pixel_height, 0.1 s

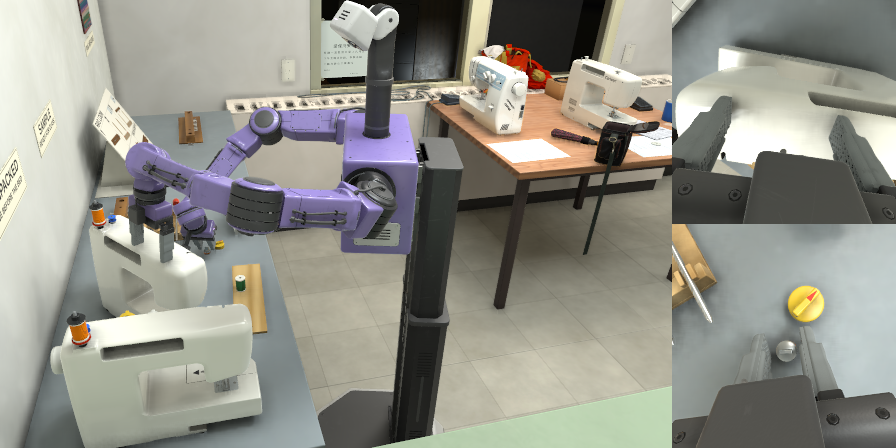R -395 942 1517, 5 85 52, 100 -1 -9, 30. L -412 692 1099, -10 99 -4, -79 -5 60, 94. Base. Camera 973, 1 49 87, 100 -2 0

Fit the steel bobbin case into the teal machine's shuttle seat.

R206244031500500500476 L151246282 B500500500
